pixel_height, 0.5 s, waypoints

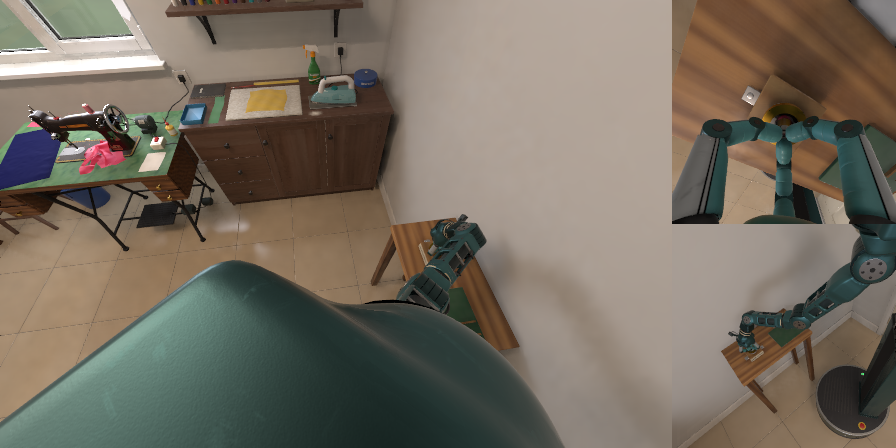R 393 788 372, 12 99 1, 17 -1 -99, 6, tips 0 -11 136, 10 6 136, -10 6 136. Base. Camera 847, 0 85 52, 100 0 0

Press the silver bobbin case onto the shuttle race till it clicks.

R436248051498500512494t500506496i491496494m509496493 B500500500
